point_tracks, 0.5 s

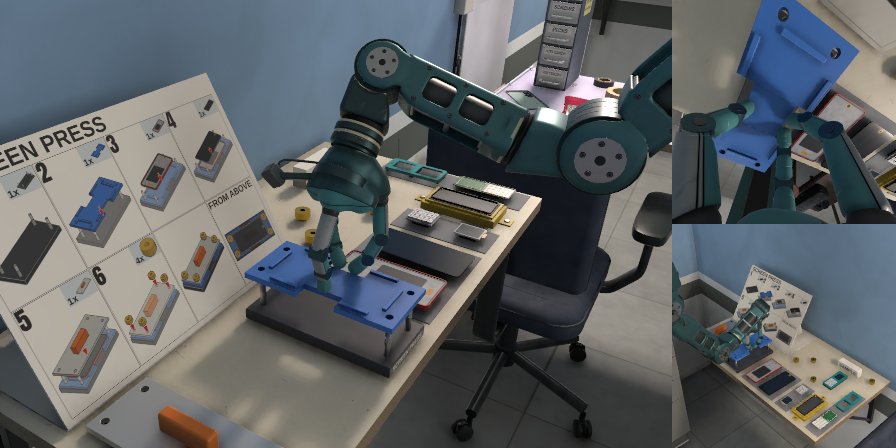R 11 49 855, -3 87 49, 51 -40 76, 32, tips 0 -48 154, 11 6 154, -11 6 154. Base. Camera 1392, 3 -87 -49
0: (347.9, 177.0, 0.796)
1: (333.5, 270.7, 0.835)
2: (353.8, 252.5, 0.874)
3: (0.000, -0.048, 0.154)
4: (0.011, 0.006, 0.154)
5: (-0.011, 0.006, 0.154)
base: (0.000, 0.000, 0.000)

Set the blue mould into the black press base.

0: (348.5, 184.3, 0.804)
1: (337.0, 274.0, 0.848)
2: (351.6, 261.1, 0.876)
3: (0.000, -0.023, 0.149)
4: (-0.002, -0.001, 0.146)
5: (0.001, -0.001, 0.146)
